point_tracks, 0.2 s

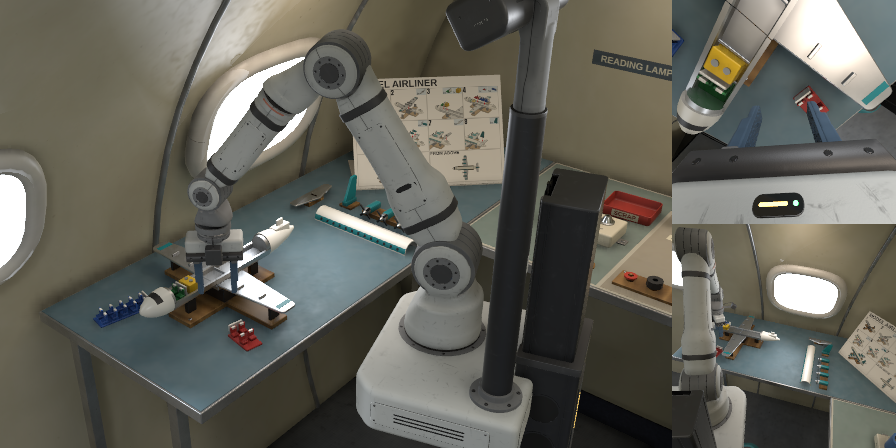R -241 127 1755, -1 87 49, 100 -3 6, 56. Base. Camera 1080, 0 -87 -49
0: (212.9, 234.3, 1.696)
1: (197.9, 285.9, 1.753)
2: (235.4, 284.6, 1.757)
base: (0.000, 0.000, 0.000)

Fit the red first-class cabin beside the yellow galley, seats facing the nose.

0: (228.5, 250.3, 1.686)
1: (214.0, 305.3, 1.732)
2: (249.7, 296.4, 1.759)
